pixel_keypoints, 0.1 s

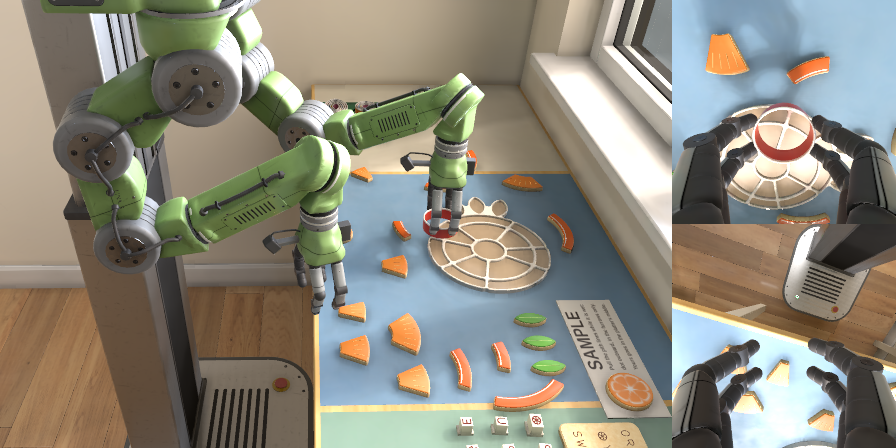R -29 115 1114, -2 80 60, -35 -56 75, 53, tips 18 -34 146, 18 35 146, -18 35 146, -18 -35 147. L 210 -14 1295, -1 81 58, 6 -58 81, 60, tips 19 38 147, 18 -38 147, -18 -38 147, -18 38 146. Base. Camera 825, 2 -80 -60

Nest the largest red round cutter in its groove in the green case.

R482516500490620498475578502t500500500i500500500m500499500r500500500 L603384544595447537597472548t500498500i500504500m500504500r500496500
